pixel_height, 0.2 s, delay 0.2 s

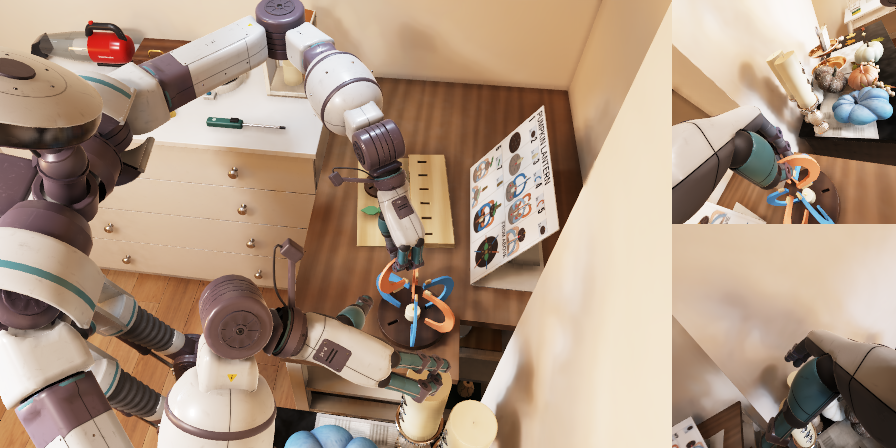R 71 728 368, 55 66 51, 67 2 -74, 119, tips 21 -14 152, 30 130 154, 6 130 155. L 105 972 670, 2 100 -3, -50 3 86, 1, tips 22 -47 153, 34 -69 154, 9 -69 154. Base. Camera 1253, -2 79 62, 100 3 0

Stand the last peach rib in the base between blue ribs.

R399335525500500500500t500500500i500500500m500500500 L393288183499512500499t501490497i499505498m499505497 B500500500
